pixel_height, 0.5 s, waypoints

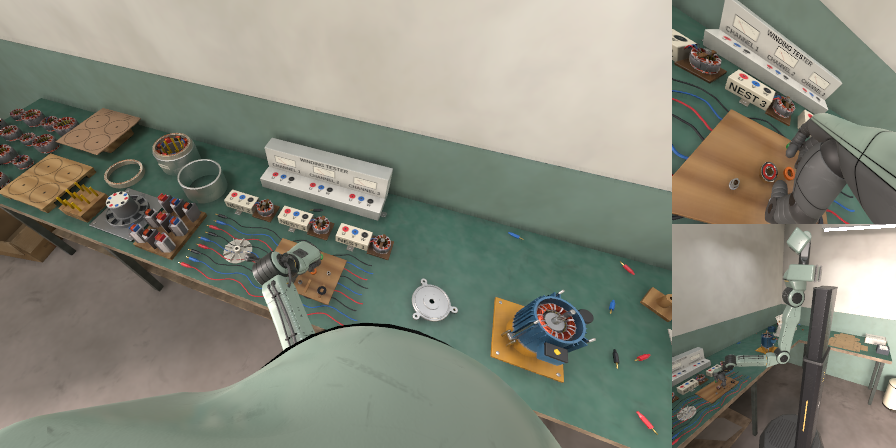R -109 883 453, -1 100 2, 54 -1 84, 25, tips 22 26 129, 22 87 131, 8 52 90, -13 48 80. Base. Head 19 54. Camera 923, 0 81 58, 100 0 0

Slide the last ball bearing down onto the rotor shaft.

R300270009501500499501t500499500i500500500m500500500r500499500 B500500500 E499500
